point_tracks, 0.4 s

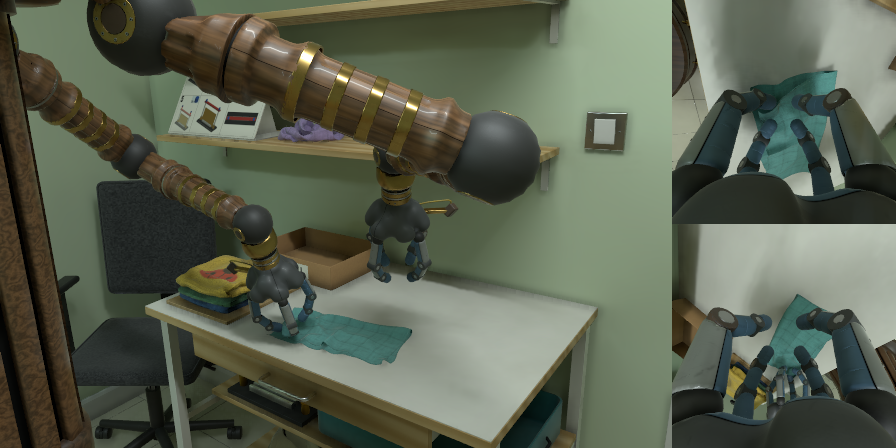R 135 93 1244, 8 81 59, -73 45 -52, 54, tips 0 -37 179, 37 0 179, 0 37 179, -37 0 179. L -108 224 1335, 22 79 57, -32 -49 81, 38, tips 0 29 179, 29 0 179, 0 -29 179, -28 0 179. Base. Camera 617, -4 -96 -28
0: (396.0, 221.0, 1.174)
1: (408.4, 257.4, 1.263)
2: (385.6, 274.2, 1.225)
3: (0.000, -0.037, 0.179)
4: (0.037, 0.000, 0.179)
5: (0.000, 0.037, 0.179)
6: (-0.037, 0.000, 0.179)
10: (274.1, 281.4, 1.266)
11: (285.5, 311.5, 1.358)
12: (291.8, 327.3, 1.311)
13: (0.000, 0.029, 0.179)
14: (0.029, 0.000, 0.179)
15: (0.000, -0.029, 0.179)
16: (-0.028, 0.000, 0.179)
base: (0.000, 0.000, 0.000)

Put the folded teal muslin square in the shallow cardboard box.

0: (396.1, 220.9, 1.174)
1: (408.5, 257.4, 1.263)
2: (385.7, 274.2, 1.225)
10: (275.6, 280.5, 1.269)
11: (285.9, 309.3, 1.365)
12: (293.3, 327.9, 1.310)
13: (0.000, 0.034, 0.179)
14: (0.034, 0.000, 0.179)
15: (0.000, -0.035, 0.179)
16: (-0.035, 0.000, 0.178)
